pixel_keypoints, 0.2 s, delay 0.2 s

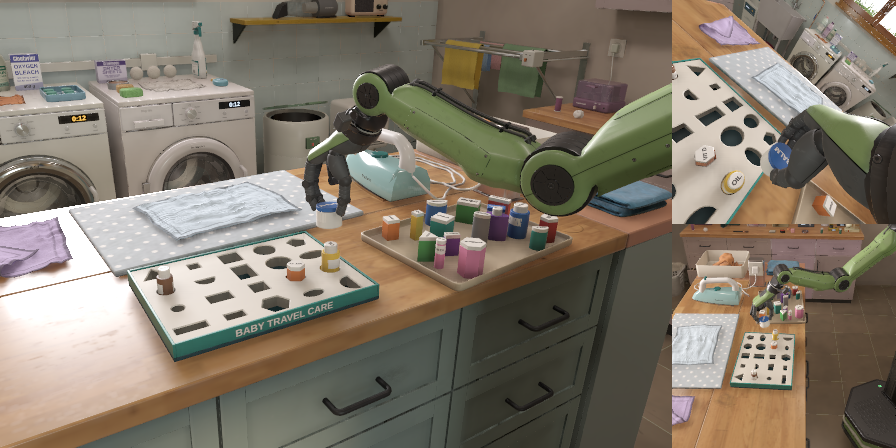R -11 -33 986, 2 95 32, -69 -22 69, 38, tips 15 20 124, 24 73 125, 6 73 125, -10 43 56. Base. Camera 467, 2 -92 -39

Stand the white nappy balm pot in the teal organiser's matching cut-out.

R444398463456507480436499462t501512498i499496499m500495498r500500500 B500500500
